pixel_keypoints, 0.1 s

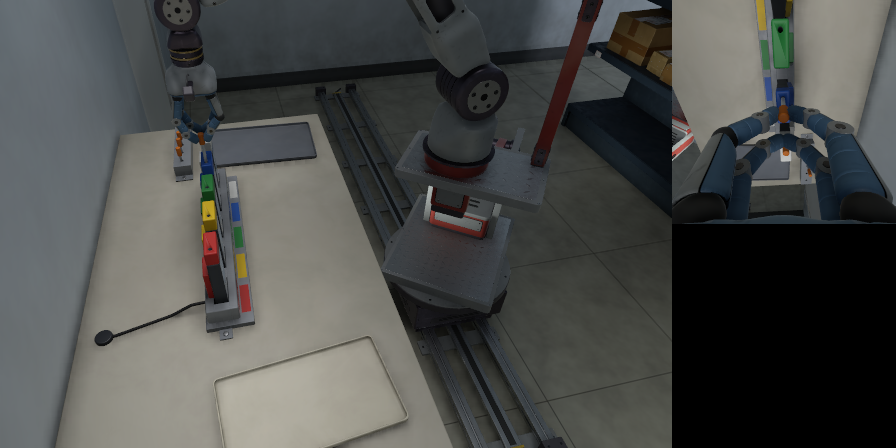R -278 -191 981, -3 75 67, -98 12 -17, 5, tips 18 -11 146, 18 10 146, -18 4 146, -18 -6 145. Base. Camera 744, 0 -75 -66

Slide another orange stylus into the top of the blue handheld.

R356288510371368508362370509t500526486i500463476m500467476r500533477 B500500500
